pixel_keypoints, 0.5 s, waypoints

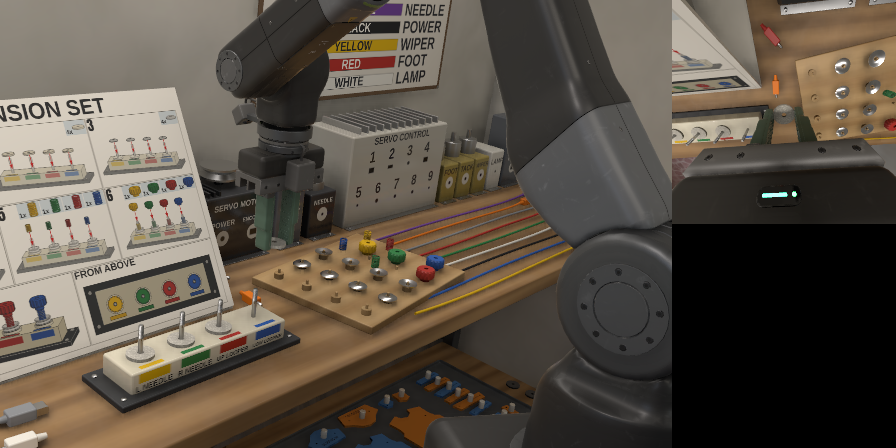R -80 17 1063, -11 93 35, 68 -18 71, 29. Base. Camera 492, 11 -93 -34

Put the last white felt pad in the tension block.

R431425411410572417433562411 B500500500
